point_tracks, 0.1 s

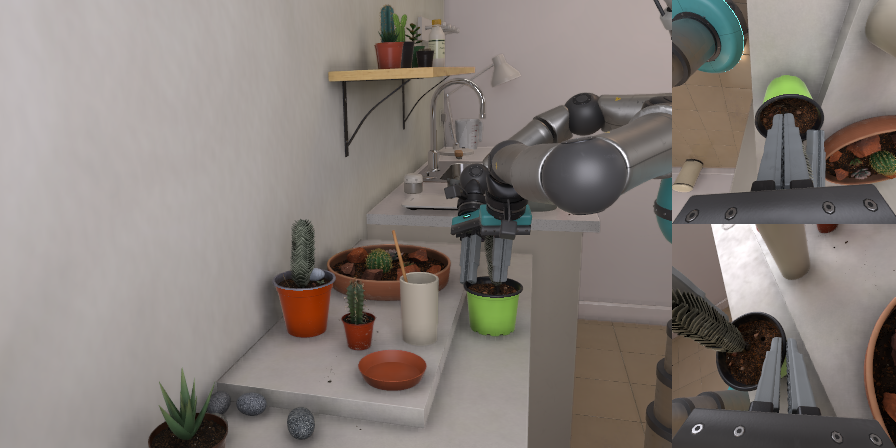R 257 104 1169, -18 87 -47, -66 25 71, 6. L 296 90 1086, 8 83 55, -99 1 13, 1. Camera 452, -4 -97 -24
0: (471.8, 223.0, 1.225)
1: (472.9, 275.2, 1.160)
2: (462.0, 277.7, 1.178)
10: (503.9, 217.5, 1.019)
11: (493.0, 273.0, 1.087)
12: (504.8, 273.0, 1.085)

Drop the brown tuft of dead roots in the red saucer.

0: (475.5, 224.0, 1.225)
1: (473.9, 276.5, 1.162)
2: (463.7, 278.7, 1.181)
10: (502.6, 217.5, 1.020)
11: (490.6, 273.0, 1.088)
12: (505.1, 273.1, 1.084)
